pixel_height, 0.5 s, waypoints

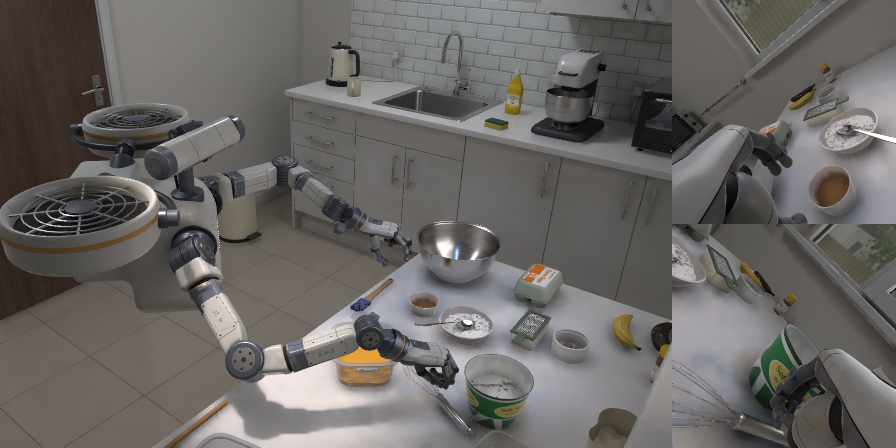R 244 901 1027, 37 92 -12, 92 -35 17, 0, tips 16 47 120, 23 56 124, 6 54 121, -10 40 63, -21 39 57. L 176 823 1447, 40 91 -10, -90 41 13, 48, tips 15 -15 124, 24 -78 125, 6 -78 125, -10 -41 66, -21 -39 59. Camera 975, 1 44 90, 100 -1 0

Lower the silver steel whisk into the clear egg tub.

R440381080500500500500t499497505i501494502m500497504r500500503l500500503 L392256153501499503501t500500500i500500500m500500500r500500500l500500500
